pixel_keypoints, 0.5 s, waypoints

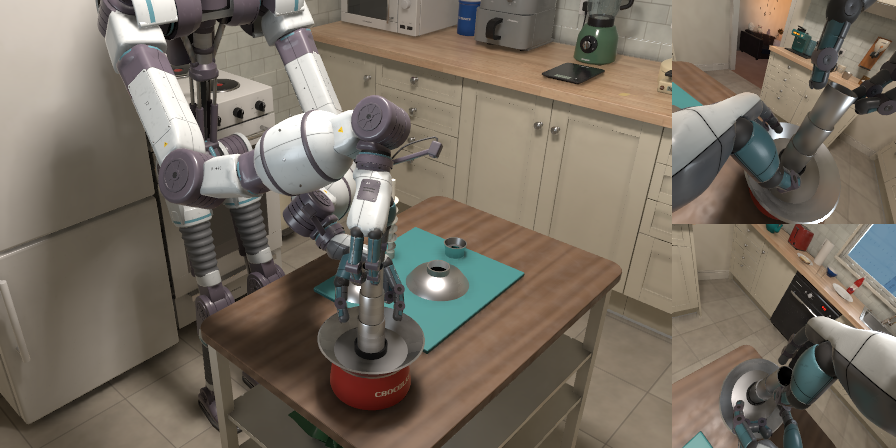R 69 74 1180, 6 85 53, -36 51 -78, 42, tips 17 23 153, 31 85 155, 5 86 155. L 67 171 1285, 4 94 -35, -100 3 -3, 55, tips 22 -7 153, 21 -109 155, 9 -54 92. Base. Camera 929, -1 -87 -49

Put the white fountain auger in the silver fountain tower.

R536447486545517496529558477t504488500i499518500m501517500 L529519500511607500553605501t500500500i499499500m500500501 B500500500
